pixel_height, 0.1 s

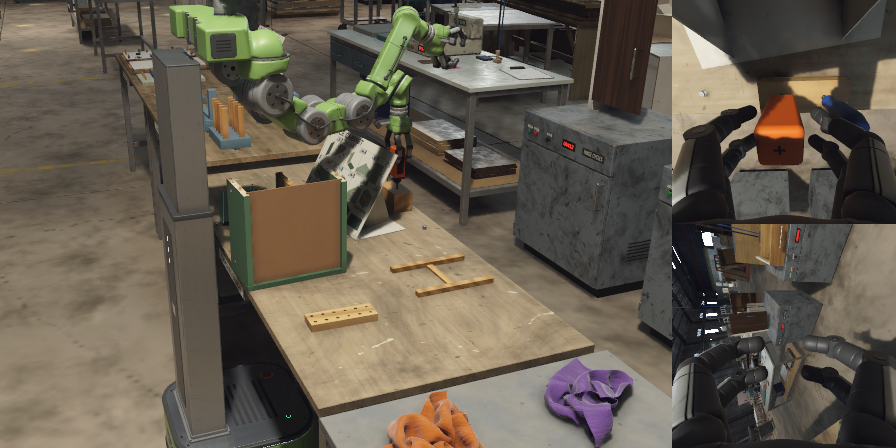R 381 425 2408, 70 45 55, -34 89 -30, 36, tips 19 -26 130, 18 26 130, -18 26 130, -18 -26 130. L 215 798 2517, 2 100 1, -31 -1 95, 59, tips 19 37 146, 18 -38 146, -18 -37 146, -18 38 147. Base. Camera 988, 0 39 92, 100 0 0

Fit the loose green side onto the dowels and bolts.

R456052563500500500501i500501500m500499500r500500500 L397145227500500500499t501500500i500501500m500500500r500499500 B500500500
